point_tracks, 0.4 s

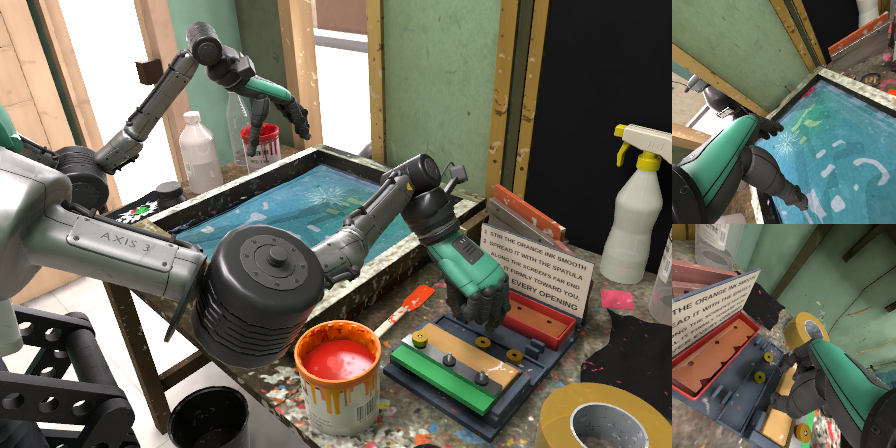R 198 133 756, 5 86 51, 76 30 -58, 21, tips 15 22 124, 16 72 125, 7 44 74, -10 40 66, -21 39 59. L -107 -155 988, 7 86 51, -81 35 -48, 96, tips 15 12 123, 21 -106 124, 4 -106 125, -13 -107 122, -28 -104 102. Base. Camera 597, -7 -86 -51
0: (481.0, 246.1, 0.694)
1: (460.3, 310.2, 0.768)
2: (486.3, 321.7, 0.744)
3: (0.015, 0.022, 0.124)
4: (0.016, 0.072, 0.125)
5: (0.007, 0.044, 0.074)
6: (-0.010, 0.040, 0.066)
7: (-0.021, 0.039, 0.059)
10: (269.9, 76.7, 0.927)
11: (250.8, 149.2, 0.960)
12: (304.0, 132.5, 1.016)
13: (0.015, 0.012, 0.123)
14: (0.021, -0.106, 0.124)
15: (0.004, -0.106, 0.125)
16: (-0.013, -0.107, 0.122)
17: (-0.028, -0.104, 0.102)
base: (0.000, 0.000, 0.000)

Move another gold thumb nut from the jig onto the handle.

0: (490.5, 257.4, 0.716)
1: (469.8, 319.1, 0.789)
2: (495.9, 329.3, 0.767)
4: (0.016, 0.071, 0.125)
6: (-0.009, 0.040, 0.066)
7: (-0.021, 0.039, 0.060)
10: (269.8, 76.7, 0.927)
11: (250.8, 149.2, 0.960)
12: (304.0, 132.5, 1.016)
